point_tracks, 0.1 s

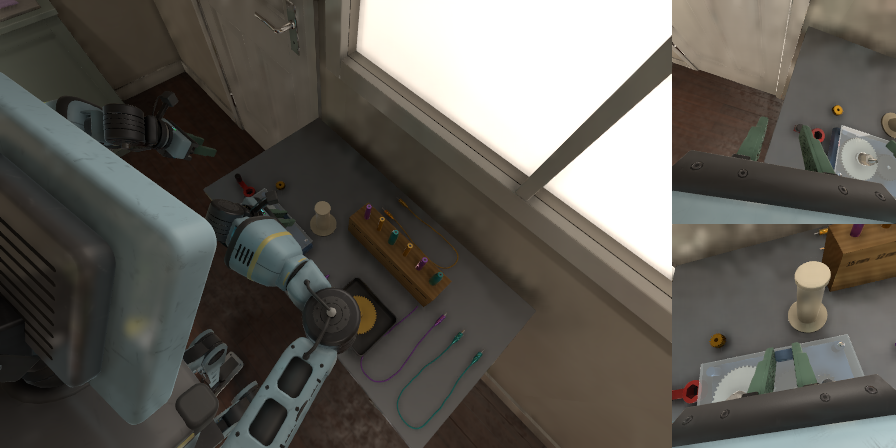R -133 -15 818, 49 -4 87, 66 67 -34, 23. L -349 -206 812, 39 -3 92, 74 61 -29, 44. Base. Camera 1574, 2 -44 -90
0: (252.7, 218.5, 0.714)
1: (280.5, 212.1, 0.825)
2: (290.2, 222.8, 0.810)
10: (162.9, 135.1, 0.702)
11: (211.3, 152.2, 0.803)
12: (196.5, 139.2, 0.822)
base: (0.000, 0.000, 0.000)

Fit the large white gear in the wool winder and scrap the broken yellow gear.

0: (253.3, 219.7, 0.719)
1: (283.4, 216.0, 0.827)
2: (287.9, 221.0, 0.820)
